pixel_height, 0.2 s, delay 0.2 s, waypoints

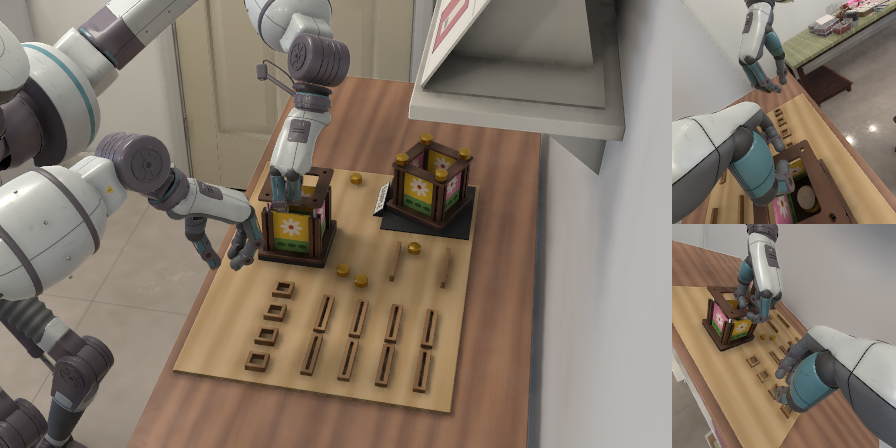R -175 945 1103, 0 100 2, 97 -1 26, 11, tips 21 42 153, 33 74 154, 9 74 154. L -82 971 1284, -6 100 5, 18 -4 98, 7, tips 24 -39 133, 26 -76 135, 9 -56 79. Base. Camera 1114, 0 62 78, 100 0 0

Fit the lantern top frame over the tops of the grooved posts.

R224256169500501500499t500499500i500500500m500499500 L287207129500500500493t501495498i501505498m500501501 B500500500
